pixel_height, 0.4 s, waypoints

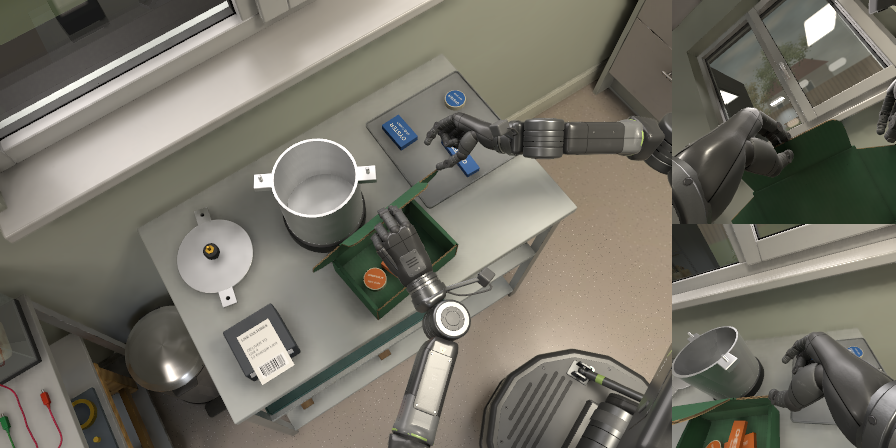R 94 1085 603, -72 65 -25, -32 1 95, 30, tips 15 16 125, 15 77 125, 6 44 74, -10 40 66, -22 39 60. L -4 1031 442, -38 45 81, 30 88 -36, 0, tips 16 -40 123, 25 -54 125, 6 -52 124, -10 -40 59, -21 -39 53. Base. Camera 1294, -9 92 38, 99 10 0

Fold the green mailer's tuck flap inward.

R434151209500500500501t500500500i500500500m500500500r500500500l500500499 L391225228504500504500t503478490i495516493m499512493r500498498l500499499 B500500500
